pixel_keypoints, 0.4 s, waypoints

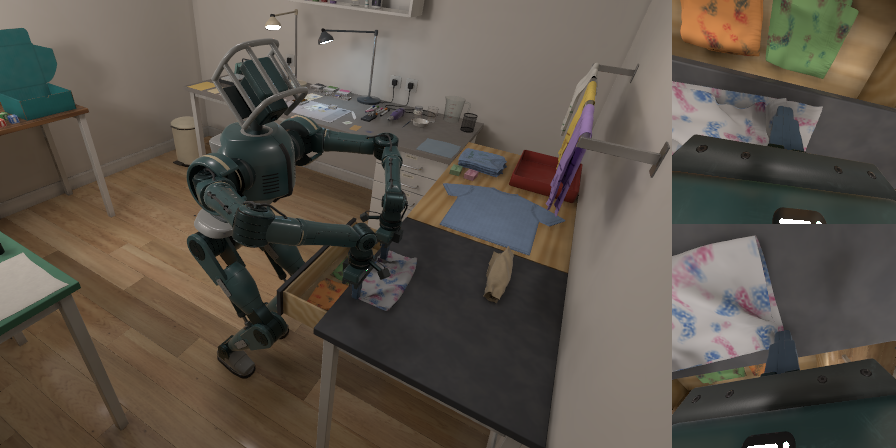R 60 207 1152, -5 83 56, -50 46 -73, 0. L 162 105 1310, -7 82 57, 50 -46 73, 0. Base. Camera 1592, 6 -82 -57

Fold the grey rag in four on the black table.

R523556501521600500518606500 L552502503548544502546548502 B500500500
